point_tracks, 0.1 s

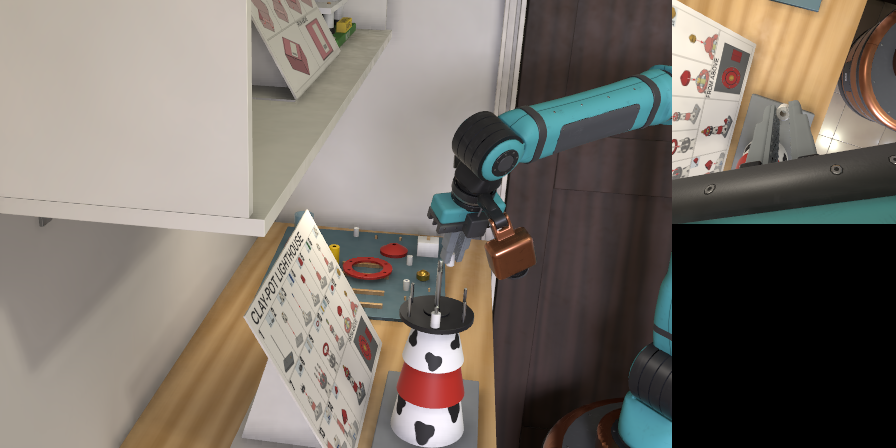R 195 50 1381, -14 75 65, 94 -10 33, 12. Camera 1557, 3 -93 -37
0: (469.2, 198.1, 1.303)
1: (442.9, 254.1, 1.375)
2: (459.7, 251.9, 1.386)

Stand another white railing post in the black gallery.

0: (480.5, 193.3, 1.227)
1: (455.5, 252.6, 1.301)
2: (466.7, 251.1, 1.308)
